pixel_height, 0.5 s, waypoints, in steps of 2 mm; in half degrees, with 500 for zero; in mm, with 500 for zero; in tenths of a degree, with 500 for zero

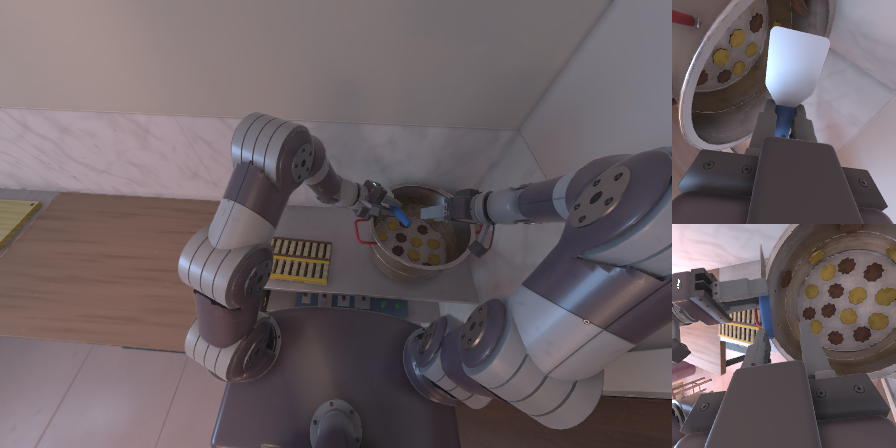R 249 503 360, -45 77 45, 89 43 16, 38. L 169 564 431, 83 53 15, 44 -80 40, 21. Base. Camera 1613, 0 83 55, 100 0 0

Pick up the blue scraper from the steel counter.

R431214555 L402214517444467479479 B500500500
